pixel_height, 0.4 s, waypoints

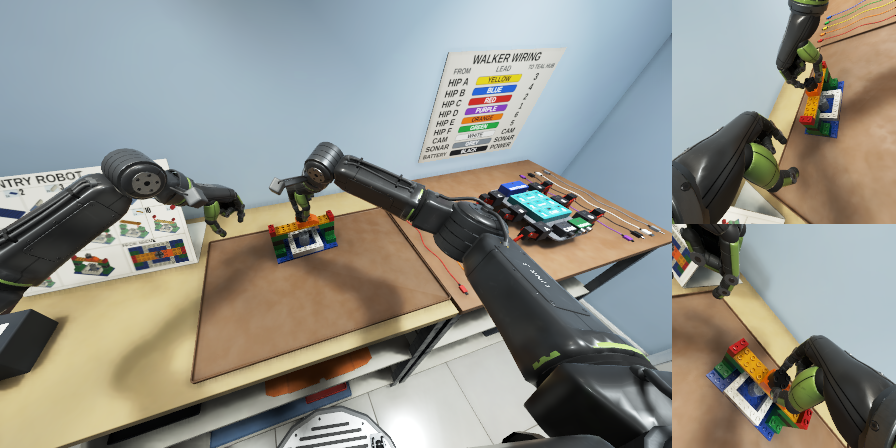R -100 414 485, -1 100 -1, -60 0 80, 15, tips 16 25 124, 15 66 125, 7 45 62, -10 43 56, -22 42 51. L -259 382 404, 1 100 0, -45 1 -89, 25, tips 15 -19 124, 15 -75 126, 6 -44 74, -10 -40 66, -21 -39 60. Base. Camera 547, 0 68 73, 100 0 0

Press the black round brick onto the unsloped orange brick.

R299212134500500500487t500499500i500501500m500500500r500499500l500500500 L230224165500500500501t500500500i500500500m500500500r500500500l500500499 B500500500
